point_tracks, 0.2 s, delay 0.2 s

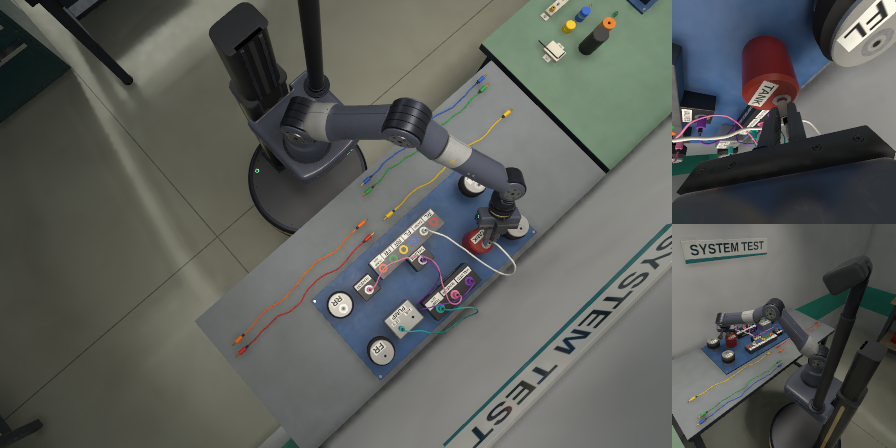R 459 49 1252, 2 68 73, 100 -3 -1, 12. Base. Camera 1370, 0 -14 -99
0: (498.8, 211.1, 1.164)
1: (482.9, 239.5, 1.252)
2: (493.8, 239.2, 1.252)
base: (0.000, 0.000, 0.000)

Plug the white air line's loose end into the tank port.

0: (496.0, 213.4, 1.184)
1: (482.0, 240.2, 1.274)
2: (488.7, 240.0, 1.274)
